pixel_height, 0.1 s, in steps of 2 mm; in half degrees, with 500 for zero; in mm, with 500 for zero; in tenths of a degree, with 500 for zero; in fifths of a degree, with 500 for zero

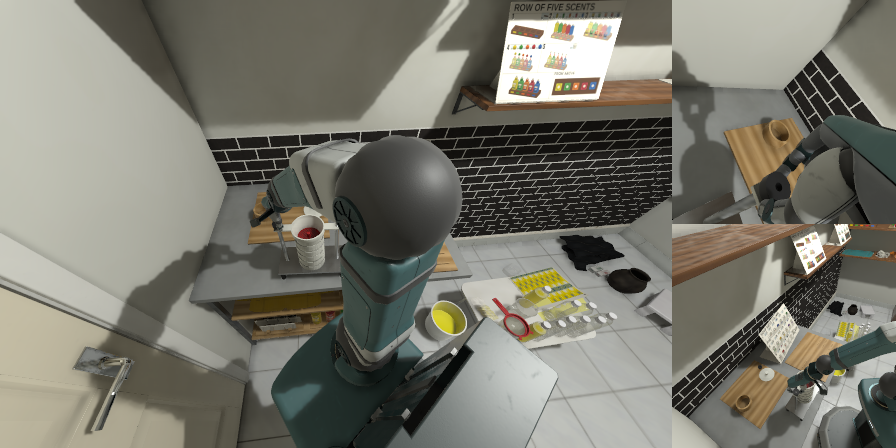R -188 533 472, 0 100 0, -55 0 84, 15, tips 15 25 124, 15 66 125, 7 45 69. Base. Head -39 49. Camera 1598, 0 75 66, 100 0 0

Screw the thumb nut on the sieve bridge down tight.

R276222533500500500506t502495500i499505500m500500499 B500500500
